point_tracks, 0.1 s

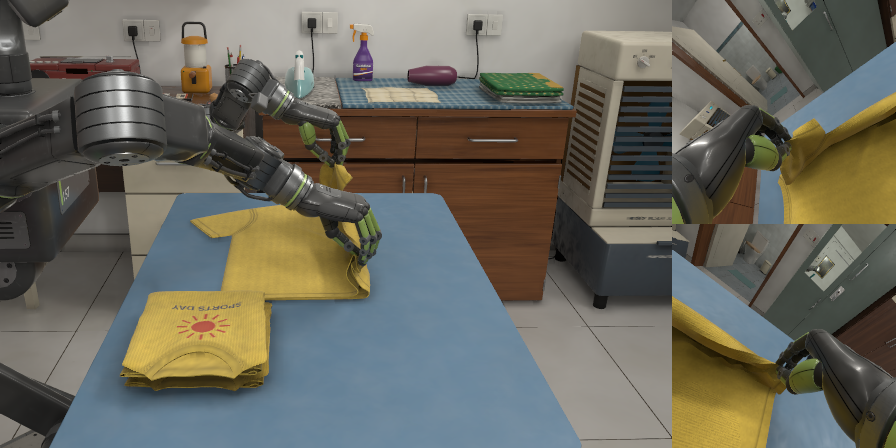R 34 47 1089, 28 88 37, 96 -28 -6, 0, tips 18 48 121, 22 60 126, 5 56 125, -12 52 122, -27 54 109. L -9 -120 1329, 28 88 38, -96 28 6, 0, tips 17 -48 120, 22 -60 125, 5 -55 123, -12 -54 122, -28 -55 109. Base. Camera 517, 2 -93 -37
0: (335.1, 184.6, 1.044)
1: (350.4, 254.2, 1.090)
2: (362.4, 250.7, 1.089)
3: (0.018, 0.048, 0.121)
4: (0.022, 0.060, 0.126)
5: (0.005, 0.056, 0.125)
6: (-0.012, 0.052, 0.122)
7: (-0.027, 0.054, 0.109)
10: (312.3, 103.2, 1.284)
11: (325.6, 163.0, 1.330)
12: (335.4, 160.0, 1.329)
13: (0.017, -0.048, 0.120)
14: (0.022, -0.060, 0.125)
15: (0.005, -0.055, 0.123)
16: (-0.012, -0.054, 0.122)
17: (-0.028, -0.055, 0.109)
base: (0.000, 0.000, 0.000)

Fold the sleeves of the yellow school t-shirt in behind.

0: (347.7, 180.2, 1.043)
1: (359.1, 250.6, 1.089)
2: (371.2, 247.6, 1.088)
3: (0.019, 0.067, 0.110)
4: (0.020, 0.040, 0.118)
5: (0.005, 0.048, 0.121)
10: (328.8, 94.9, 1.280)
11: (339.3, 155.5, 1.326)
12: (349.3, 152.9, 1.326)
13: (0.019, -0.067, 0.110)
14: (0.020, -0.042, 0.118)
15: (0.005, -0.050, 0.121)
